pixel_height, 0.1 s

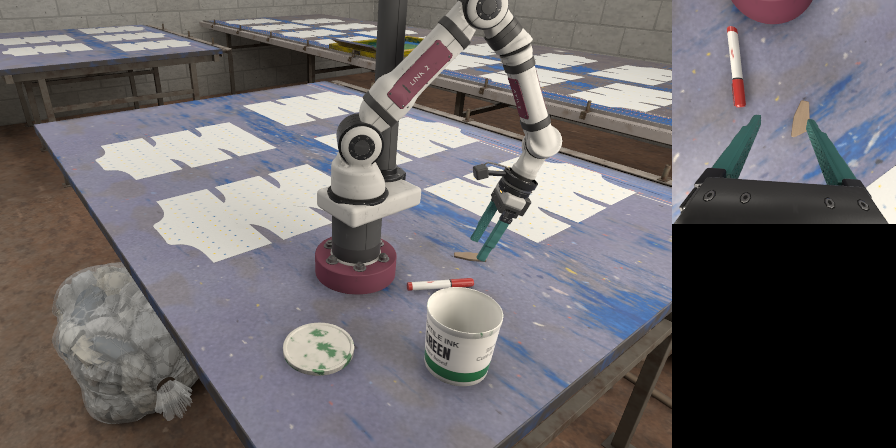R 310 530 897, -33 94 3, 8 -1 100, 67. Camera 583, 0 47 88, 100 -1 0

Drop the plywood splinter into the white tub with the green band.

R472246033500514501500
